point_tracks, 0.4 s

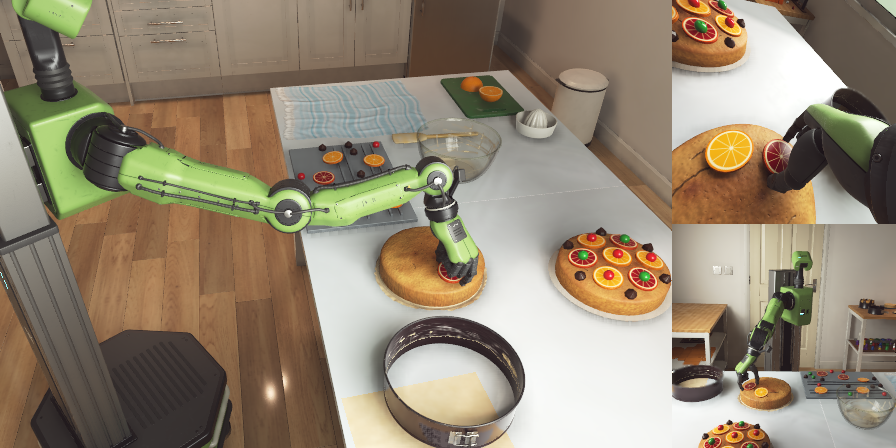R 244 96 1260, -9 65 75, 58 65 -50, 36, tips 15 11 125, 16 81 126, 6 43 70, -10 41 61. Base. Camera 907, 0 -80 -61
0: (465.3, 231.8, 1.170)
1: (442.2, 259.4, 1.274)
2: (460.2, 277.8, 1.246)
3: (0.015, 0.011, 0.125)
4: (0.016, 0.081, 0.126)
5: (0.006, 0.043, 0.070)
6: (-0.010, 0.041, 0.061)
base: (0.000, 0.000, 0.000)

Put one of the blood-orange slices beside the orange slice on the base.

0: (465.3, 230.4, 1.169)
1: (442.1, 258.2, 1.273)
2: (460.3, 276.6, 1.245)
3: (0.015, 0.010, 0.125)
4: (0.015, 0.082, 0.126)
5: (0.006, 0.043, 0.069)
6: (-0.010, 0.041, 0.062)
